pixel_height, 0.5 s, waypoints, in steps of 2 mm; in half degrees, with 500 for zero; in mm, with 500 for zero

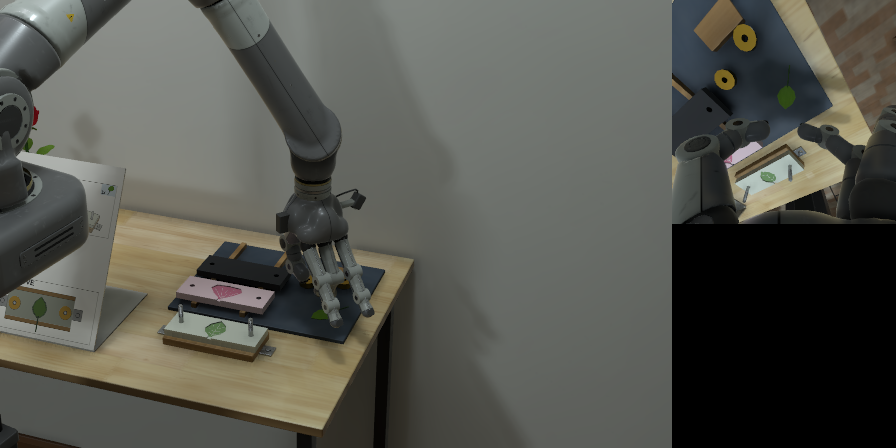R -26 971 1611, -1 100 0, 53 0 -84, 33, tips 0 -29 158, 30 124 158, 0 27 160, -30 125 157. Camera 1801, 1 47 88, 100 -2 0

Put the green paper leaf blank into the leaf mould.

R322290409499541500501t500500500i500501499m500500500r500501500
